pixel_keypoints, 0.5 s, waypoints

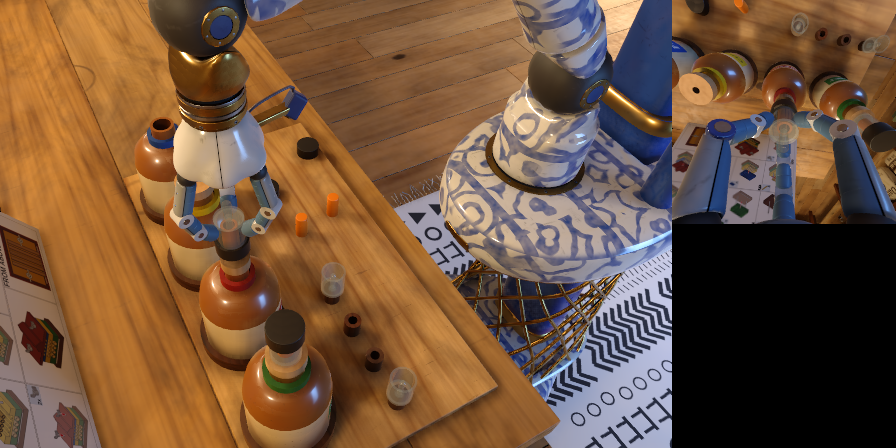R -115 -5 638, -4 64 77, 17 76 -63, 28, tips 0 -21 146, 19 11 146, -20 11 146. Base. Camera 744, 5 -64 -76

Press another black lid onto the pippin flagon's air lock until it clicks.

R383376512394481502395515517t500510496i487493493m512492494
